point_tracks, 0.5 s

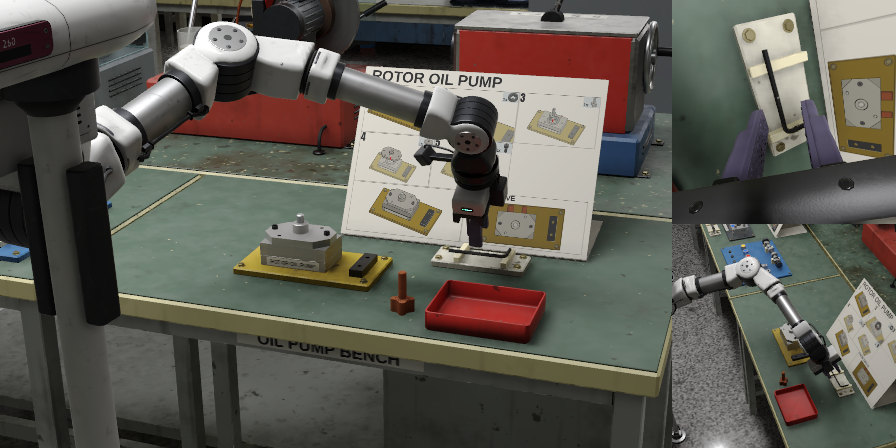R 223 10 1751, 13 67 73, 30 -73 61, 30. Base. Camera 1552, -2 -94 -35
0: (474.4, 175.4, 1.663)
1: (474.0, 241.1, 1.736)
2: (481.3, 217.7, 1.766)
base: (0.000, 0.000, 0.000)

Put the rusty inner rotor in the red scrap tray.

0: (454.0, 153.0, 1.626)
1: (451.7, 229.4, 1.677)
2: (459.8, 210.3, 1.715)
base: (0.000, 0.000, -0.001)
